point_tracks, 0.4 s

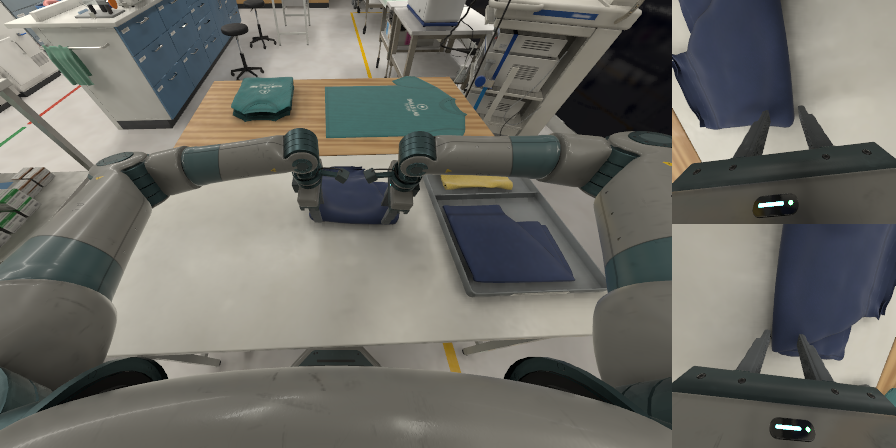R 153 -37 690, -4 40 92, 6 -91 40, 51. L -53 -43 695, 7 41 91, -6 91 -40, 53. Base. Head 0 54. Camera 1415, 0 -58 -82
0: (396.0, 190.2, 0.580)
1: (385.1, 221.4, 0.676)
2: (384.5, 200.9, 0.704)
10: (311.5, 187.7, 0.585)
11: (316.8, 219.7, 0.680)
12: (318.9, 198.8, 0.709)
base: (0.000, 0.000, 0.000)
head: (0.000, 0.951)

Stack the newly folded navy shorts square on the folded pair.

0: (393.7, 197.1, 0.603)
1: (383.4, 226.2, 0.699)
2: (383.0, 206.1, 0.727)
10: (312.7, 194.7, 0.608)
11: (317.5, 224.5, 0.703)
12: (319.6, 204.0, 0.732)
